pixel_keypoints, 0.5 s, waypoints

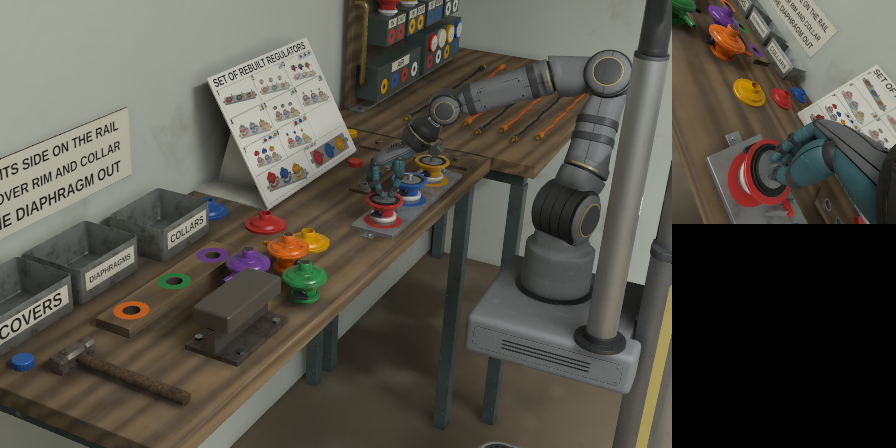R 102 -65 1973, -4 90 43, -99 -9 10, 7, tips 12 29 105, 20 44 105, 6 53 106. Base. Camera 850, 4 -90 -42

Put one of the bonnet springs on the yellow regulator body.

R556323524564407522540402526t501488500i500517501m500510500
